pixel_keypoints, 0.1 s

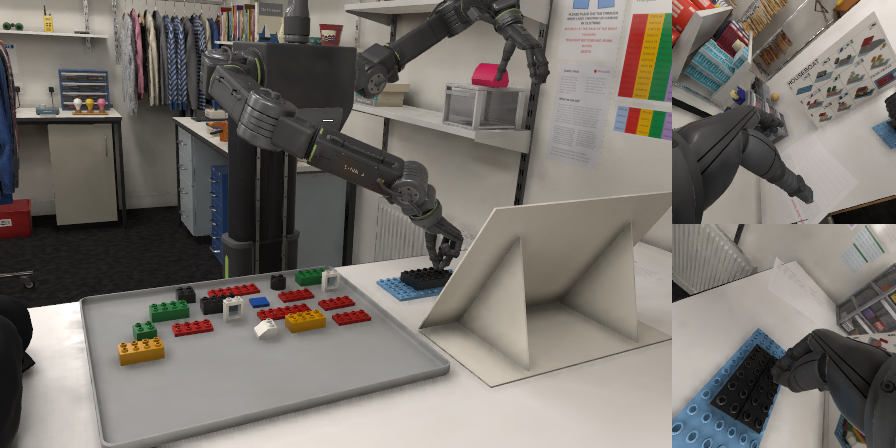R 210 81 1189, -6 95 30, 90 -8 43, 0, tips 13 36 104, 20 41 105, 5 41 105, -8 34 54, -18 32 49. L 402 -324 1283, -5 96 29, -59 -26 76, 81, tips 13 10 103, 18 -89 104, 3 -89 105, -11 -90 102, -24 -88 86. Base. Camera 471, 5 -95 -29

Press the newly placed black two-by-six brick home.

R607479502595563500605561503t500503499i499497499m500499499r500500498l501500498 L687196500 B500500500
